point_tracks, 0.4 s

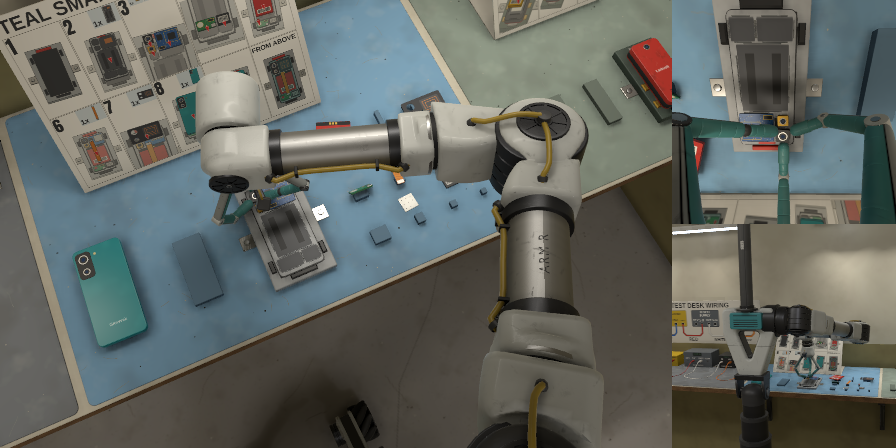R -129 -35 1078, 1 36 93, -99 -9 5, 19, tips 0 -15 166, 14 8 168, -14 7 167. Base. Camera 993, -1 -36 -93
0: (246.2, 169.7, 0.966)
1: (268.0, 202.7, 1.078)
2: (244.6, 200.5, 1.079)
3: (0.000, -0.015, 0.166)
4: (0.014, 0.008, 0.168)
5: (-0.014, 0.007, 0.167)
base: (0.000, 0.000, 0.000)

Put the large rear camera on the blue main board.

0: (245.3, 167.8, 0.961)
1: (267.7, 201.2, 1.072)
2: (243.3, 198.9, 1.074)
3: (0.000, -0.016, 0.167)
4: (0.015, 0.008, 0.168)
5: (-0.014, 0.009, 0.167)
